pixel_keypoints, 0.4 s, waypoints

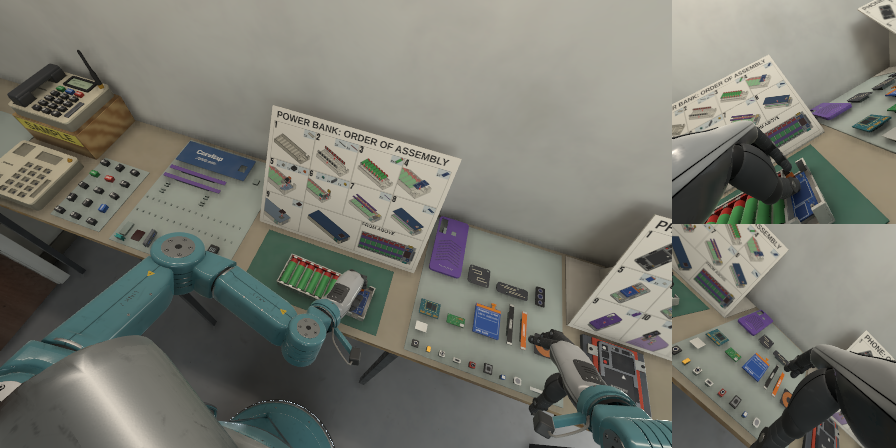R 351 261 579, -5 51 86, 33 -80 50, 96, tips 15 -12 123, 21 106 124, 4 106 125. L 58 156 760, 35 25 90, -32 94 -13, 5, tips 15 -33 125, 16 -60 125, 7 -44 70. Base. Camera 1620, 5 -52 -86

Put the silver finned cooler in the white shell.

Rt500500500 L507592493t500500500i500500500m500500503 B500500500
